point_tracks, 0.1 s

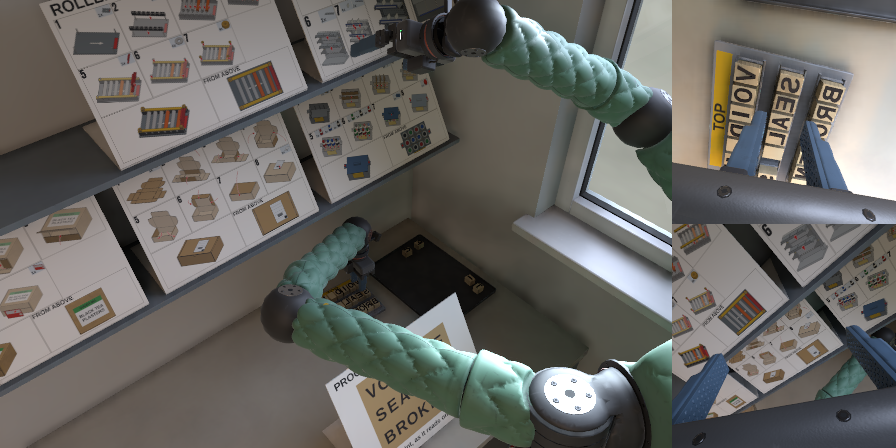R 84 -294 1059, -59 -1 81, 81 3 59, 110. L 67 176 1814, 5 74 67, 54 55 -64, 33. Base. Camera 1442, -5 -74 -67
0: (431.9, 39.4, 0.962)
1: (353.6, 48.3, 1.021)
2: (410.2, 62.9, 1.097)
10: (356.1, 253.6, 1.733)
11: (362.2, 287.0, 1.797)
12: (352.2, 276.3, 1.831)
base: (0.000, 0.000, 0.000)

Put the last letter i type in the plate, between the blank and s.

0: (431.6, 39.3, 0.962)
1: (353.4, 48.3, 1.021)
2: (410.0, 62.8, 1.097)
10: (379.6, 249.6, 1.740)
11: (385.0, 283.0, 1.804)
12: (374.6, 272.5, 1.838)
